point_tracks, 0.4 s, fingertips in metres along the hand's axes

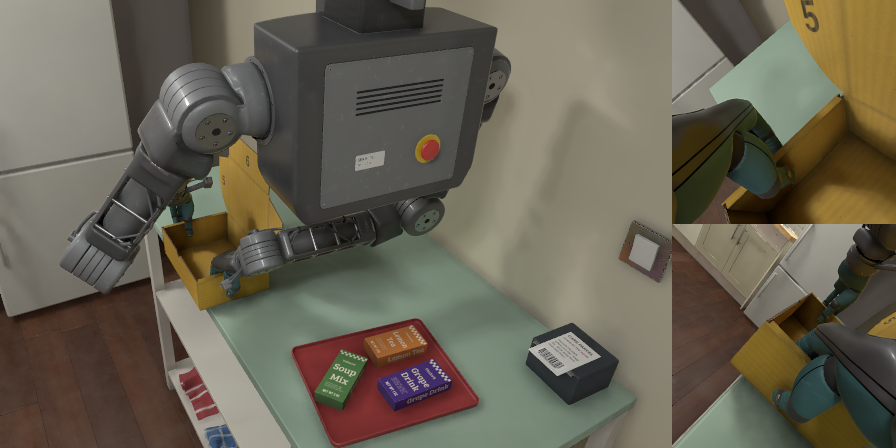R -238 150 1303, -7 74 67, -67 -53 52, 3, tips 17 42 121, 26 61 124, 4 58 123, -12 59 122. L -365 16 1470, 7 89 45, 26 42 -87, 2, tips 15 -39 123, 16 -59 123, 2 -55 124, -12 -54 121. Base. Camera 865, 5 -84 -53
0: (224.7, 252.7, 1.223)
1: (230.7, 293.9, 1.297)
2: (224.8, 287.8, 1.309)
3 thumb: (0.017, 0.042, 0.121)
4 index: (0.026, 0.061, 0.124)
5 middle: (0.004, 0.058, 0.123)
6 ring: (-0.012, 0.059, 0.122)
10: (179.6, 185.4, 1.415)
11: (189.1, 231.4, 1.460)
12: (188.8, 227.5, 1.480)
13 thumb: (0.015, -0.039, 0.123)
14 index: (0.016, -0.059, 0.123)
15 middle: (0.002, -0.055, 0.124)
16 ring: (-0.012, -0.054, 0.121)
base: (0.000, 0.000, 0.000)

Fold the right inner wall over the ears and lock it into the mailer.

0: (223.2, 250.9, 1.227)
1: (229.7, 293.5, 1.297)
2: (224.5, 288.5, 1.308)
3 thumb: (0.021, 0.073, 0.104)
4 index: (0.020, 0.038, 0.113)
5 middle: (0.005, 0.048, 0.118)
10: (180.3, 186.3, 1.416)
11: (189.7, 232.3, 1.460)
12: (189.4, 228.9, 1.478)
13 thumb: (0.019, -0.069, 0.108)
14 index: (0.019, -0.042, 0.116)
15 middle: (0.004, -0.046, 0.120)
